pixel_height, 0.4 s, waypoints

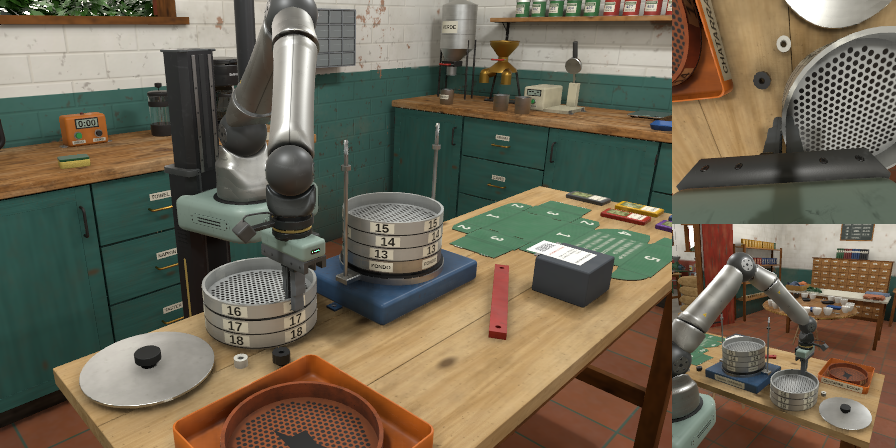R -70 431 827, 0 100 0, -68 0 73, 5. Base. Camera 512, 0 34 94, 100 0 0

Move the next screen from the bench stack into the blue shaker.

R292256161500500500495 B500499500
